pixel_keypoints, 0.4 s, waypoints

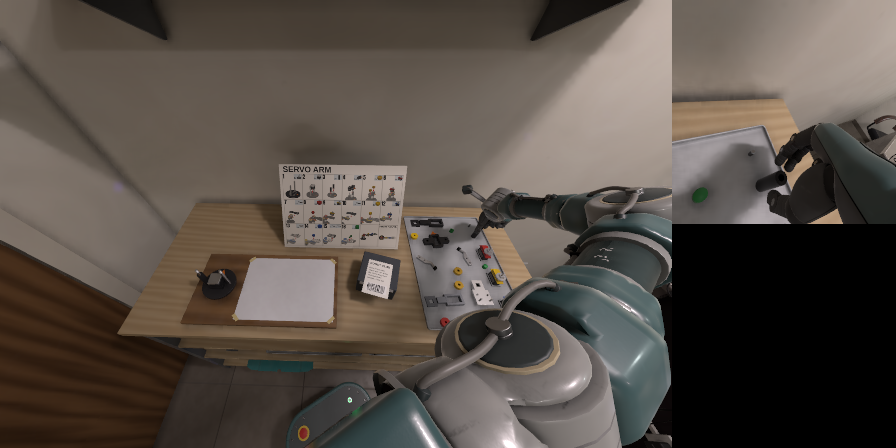R 532 13 823, 0 64 77, 79 -46 39, 29, tips 15 25 124, 23 69 126, 6 69 125, -10 40 66, -21 39 60. Base. Head -29 50. Camera 703, 0 -64 -77

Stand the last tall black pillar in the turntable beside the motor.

R659472509637511506646500511t500500500i500501500m500500500r500500500l499500500 B500500500 E500500
